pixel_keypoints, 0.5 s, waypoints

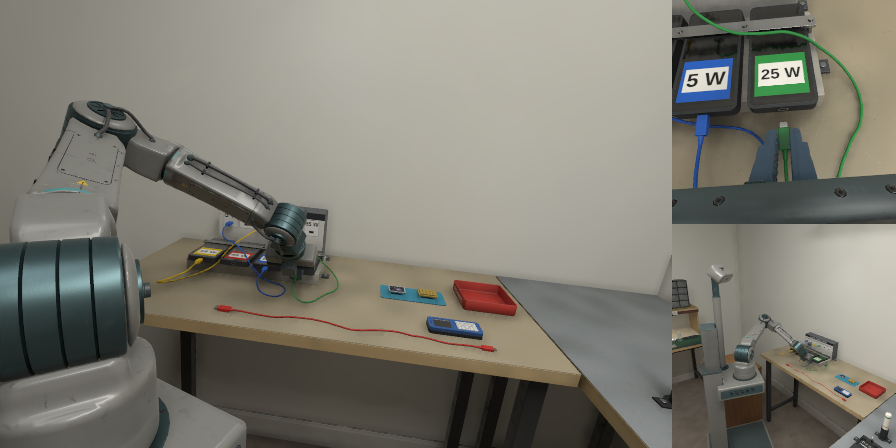R -101 126 883, 0 56 83, 99 11 -7, 11. Base. Camera 401, 9 -96 -25

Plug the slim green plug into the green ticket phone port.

R455535508456569507464570508 B500500500
